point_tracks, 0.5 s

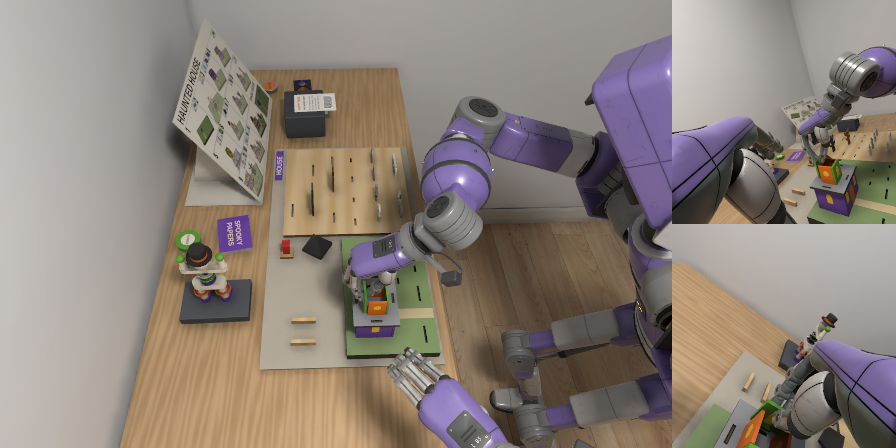R 53 121 849, -10 62 78, -99 -7 -8, 0, tips 15 40 124, 24 53 125, 7 54 125, -10 43 56. L 140 228 658, -10 6 99, 68 73 2, 96, tips 15 12 123, 21 -106 124, 4 -106 125, -13 -107 122. Base. Camera 887, 0 -62 -78
0: (375.6, 252.1, 0.756)
1: (369.9, 290.4, 0.850)
2: (358.9, 289.8, 0.849)
3: (0.015, 0.040, 0.124)
4: (0.024, 0.053, 0.125)
5: (0.007, 0.054, 0.125)
6: (-0.010, 0.043, 0.056)
10: (467.5, 415.8, 0.539)
11: (462.9, 416.3, 0.659)
12: (406.9, 356.1, 0.657)
13: (0.015, 0.012, 0.123)
14: (0.021, -0.106, 0.124)
15: (0.004, -0.106, 0.125)
16: (-0.013, -0.107, 0.122)
base: (0.000, 0.000, 0.000)

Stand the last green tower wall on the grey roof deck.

0: (377.8, 254.5, 0.761)
1: (371.4, 292.0, 0.855)
2: (360.5, 291.2, 0.854)
3: (0.017, 0.051, 0.120)
4: (0.023, 0.047, 0.123)
5: (0.006, 0.049, 0.122)
6: (-0.010, 0.042, 0.057)
